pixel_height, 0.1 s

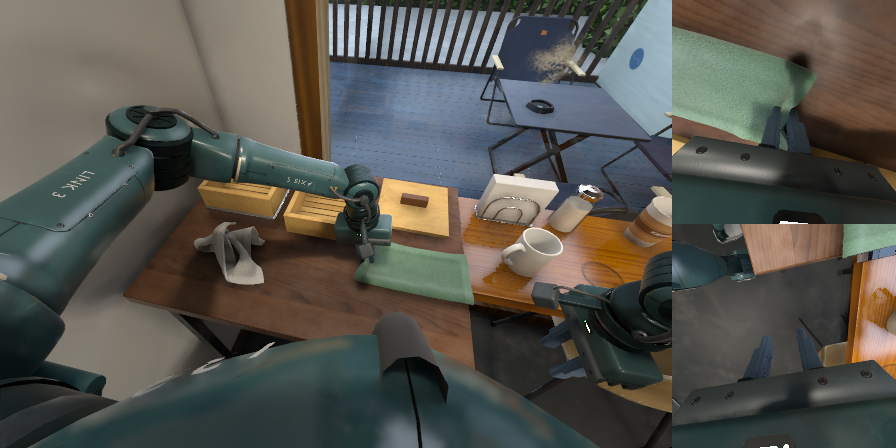R 336 444 123, -1 100 0, 18 0 98, 34. L 72 518 356, 16 99 -3, -97 16 21, 11. Base. Head 11 49. Camera 535, 0 75 66, 100 0 0

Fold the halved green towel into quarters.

R555355091 L366257015500500500495 B500500500 E501500
